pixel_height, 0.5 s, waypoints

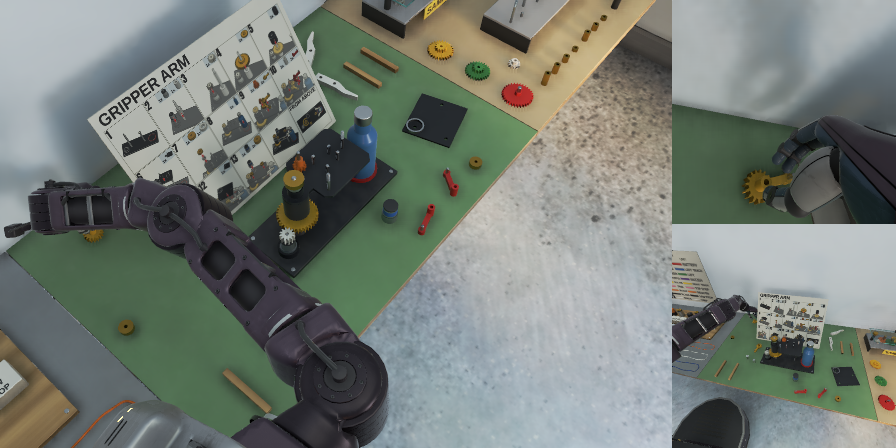R -452 973 613, 0 100 0, -18 0 98, 22, tips 13 22 104, 20 57 105, 6 57 105, -9 34 55, -18 32 50. Base. Camera 1022, 0 85 53, 100 0 0

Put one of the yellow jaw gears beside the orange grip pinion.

R089227023500500500499t500499500i500501500m500500500r500500499l500500500 B500501500
